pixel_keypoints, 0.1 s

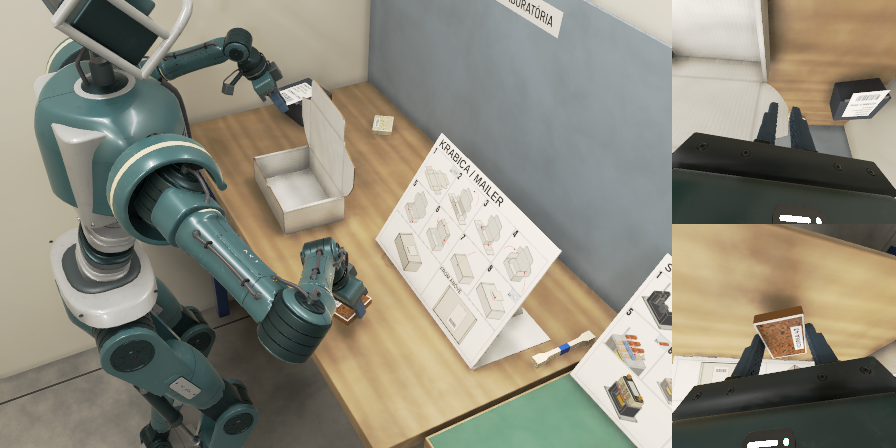R 24 164 1463, 24 51 83, -78 -41 48, 56. L -137 -303 1818, 44 55 71, -25 -69 68, 18. Base. Camera 1136, 1 -76 -65

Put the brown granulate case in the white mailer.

R482549517515593518491569517 L421271500 B500500500
